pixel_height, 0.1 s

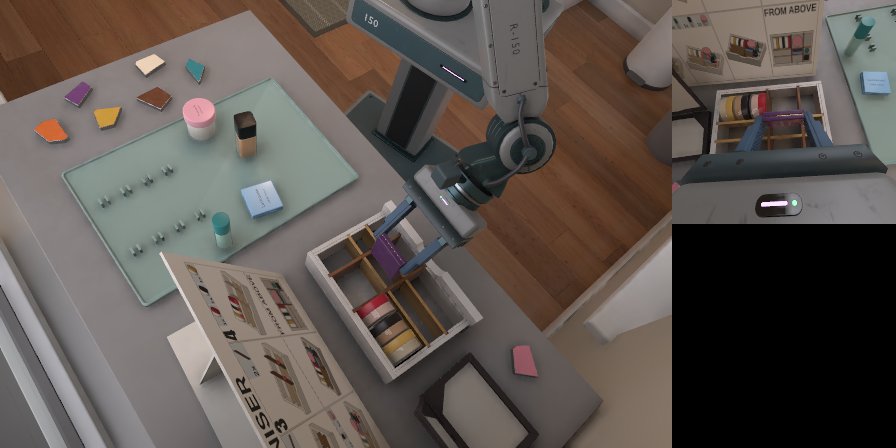R 175 611 281, -54 76 -37, -56 1 83, 55. Camera 721, 13 88 46, 99 -14 0

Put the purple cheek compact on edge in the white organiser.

R394250104500500500490
